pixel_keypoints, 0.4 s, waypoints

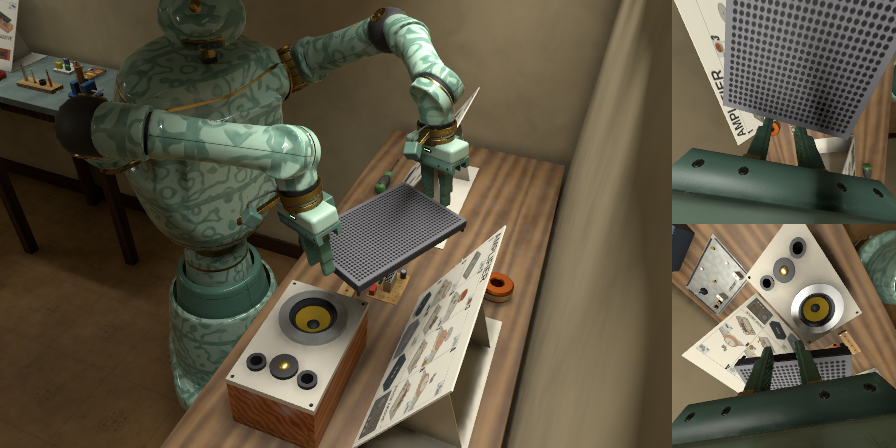R -25 63 941, 20 80 56, -60 -35 72, 30. L 191 -52 1079, 10 84 54, -63 -37 68, 30. Base. Camera 963, 0 -78 -62

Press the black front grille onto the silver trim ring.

R470461504497557505479540505 L596371499585452498605465498 B494484483
